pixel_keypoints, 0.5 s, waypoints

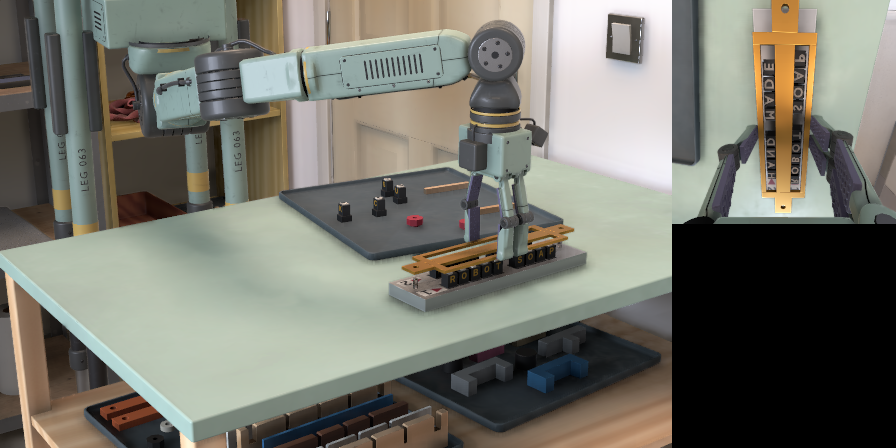R 204 17 1468, 2 95 31, 57 25 -78, 64. Base. Camera 534, -2 -95 -31

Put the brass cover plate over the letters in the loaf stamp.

R656398502634518500673540505 B500500500
